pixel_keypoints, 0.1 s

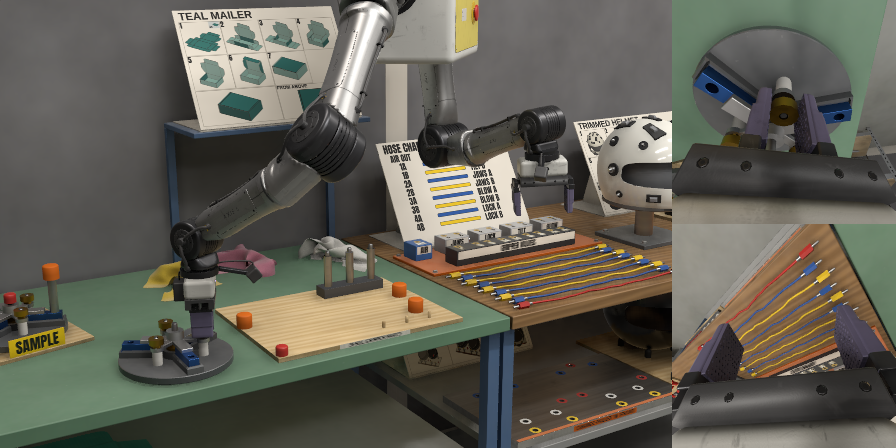R 431 -36 1926, 7 96 27, -100 6 6, 94. L -246 191 1705, 2 97 25, 9 25 -96, 26. Base. Camera 672, -2 -97 -25

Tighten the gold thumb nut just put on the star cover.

R703389500731470500677475500 L364559500360660496373643503 B500500500
